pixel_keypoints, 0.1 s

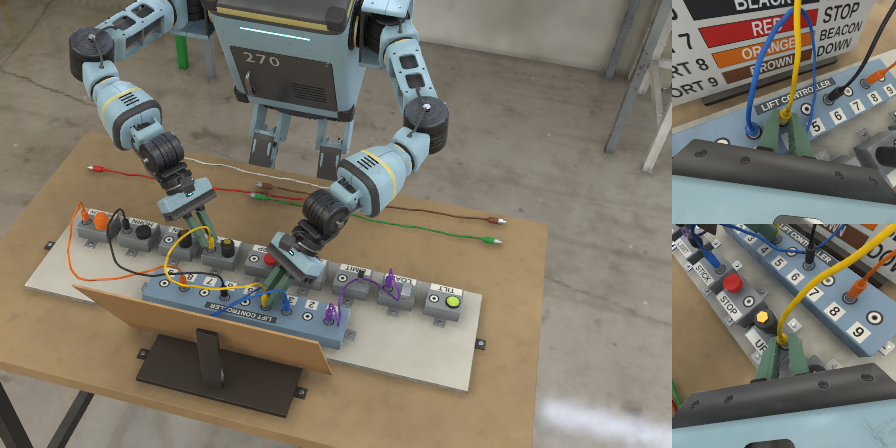R -275 33 1595, 42 87 24, -70 48 -52, 13. L -135 146 1491, -55 81 17, -65 -55 52, 13. Base. Camera 1234, 4 -71 -71

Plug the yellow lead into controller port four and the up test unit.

R346446500381512502363529497 L465535500425596502438616498 B500500500
